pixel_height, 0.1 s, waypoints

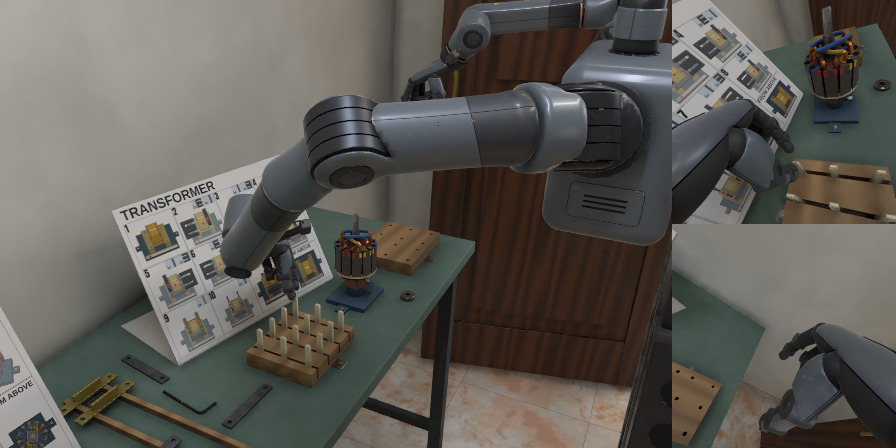R 210 387 1470, 0 100 0, -81 0 59, 50, tips 16 1 124, 28 91 126, 6 44 75, -13 40 66. L -89 610 1023, 26 97 -4, 7 -6 -100, 6, tips 17 -30 124, 25 -61 125, 6 -44 75, -13 -40 66. Base. Camera 704, 0 42 91, 100 0 0

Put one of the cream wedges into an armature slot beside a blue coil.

R422112317500498500499t500500500i500500500m500500500r500500499 L292297072500499500494t500494500i499504500m500500501r500501500 B500500500
